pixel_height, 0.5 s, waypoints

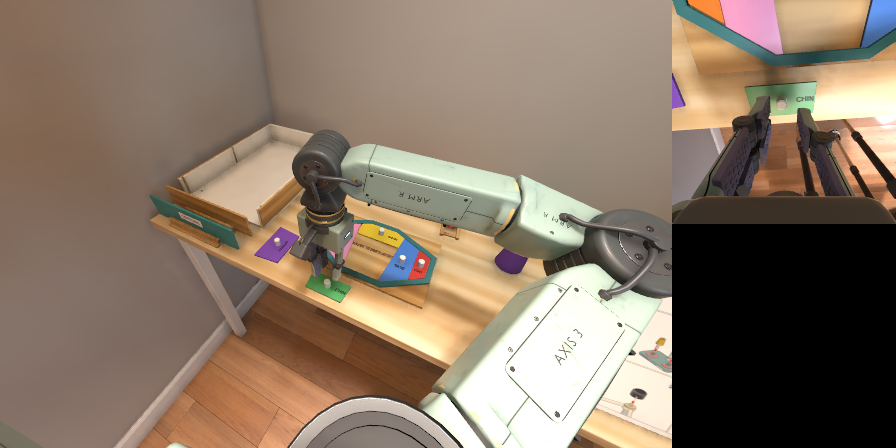R -16 440 327, 1 100 0, 85 -1 -53, 28. Base. Camera 510, 0 69 72, 100 0 0

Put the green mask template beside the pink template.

R326279026500500500500 B500500500
